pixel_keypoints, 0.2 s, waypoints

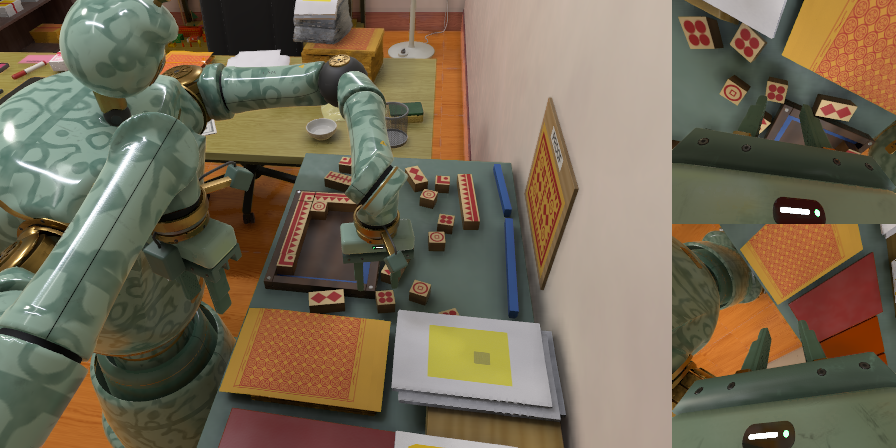R -161 88 614, 6 74 67, 87 29 -40, 39. L 70 98 846, 6 73 68, -100 7 1, 47. Base. Camera 1511, -6 -73 -68

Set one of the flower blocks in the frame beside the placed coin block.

R345496500 L548515495530593495568587495 B500500500
